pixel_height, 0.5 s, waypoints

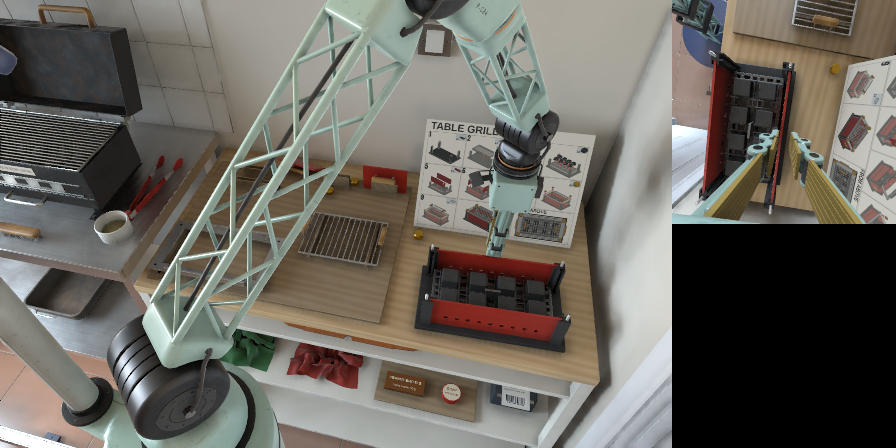R 329 907 781, 0 100 0, 22 0 98, 22. Base. Camera 1054, -4 72 69, 100 5 0

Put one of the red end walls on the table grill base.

R434195181500502500504 B500500500
